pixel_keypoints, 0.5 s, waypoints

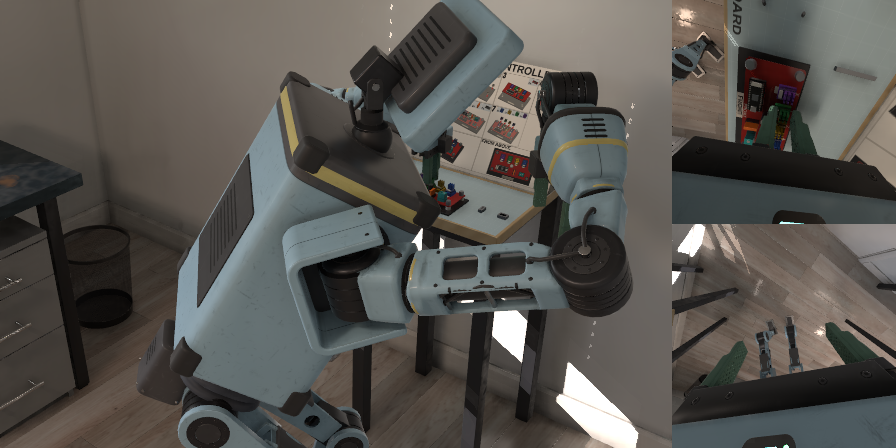R 352 -13 1381, 0 88 48, 12 48 -87, 110. L 230 -114 2055, 1 88 48, 61 -39 69, 19. Base. Camera 1757, 0 -88 -48

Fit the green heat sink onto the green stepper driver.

R723386500 L595352497596417496590424498 B500500500
